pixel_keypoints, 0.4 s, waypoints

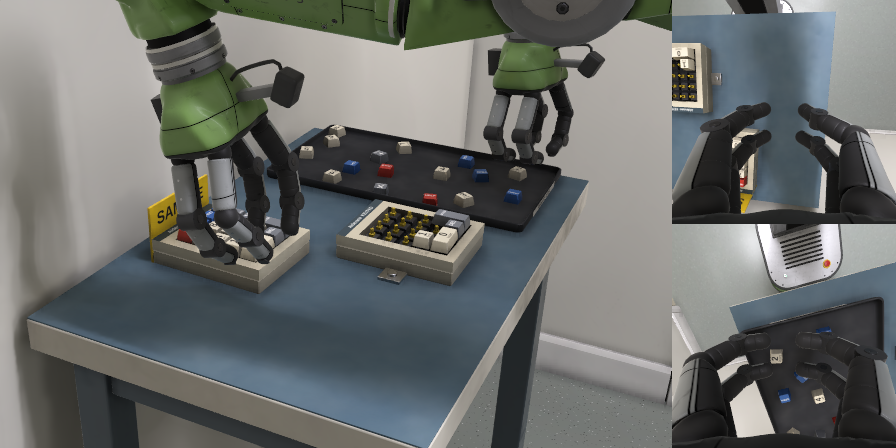R 239 -79 1109, 9 93 35, -63 32 -71, 24, tips 18 -20 130, 18 20 130, -18 20 130, -18 -20 130. L -67 9 769, 30 87 39, -42 49 -77, 30, tips 18 23 146, 18 -23 147, -18 -23 147, -18 23 147. Base. Camera 452, 2 -90 -44

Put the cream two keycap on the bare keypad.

R693271512702406511686420515t500500500i500500500m500500500r500500500 L371321500407534502434495498t500500500i500500500m500500500r500500500 B500500500
